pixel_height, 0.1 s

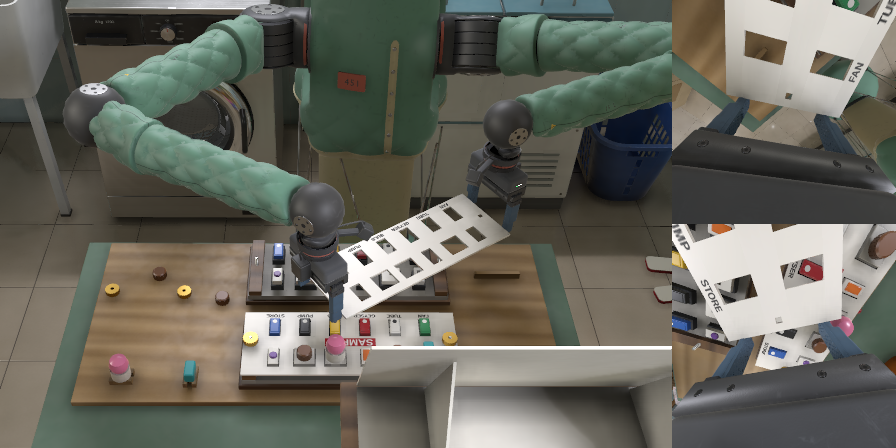R -11 1112 1005, 2 100 2, 56 1 -83, 91. L 319 1112 1231, -2 100 -3, -56 1 83, 91. Base. Camera 1232, 1 68 73, 100 -2 0

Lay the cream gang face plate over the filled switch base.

R299279120501516497499 L480217121500516502499 B500500500
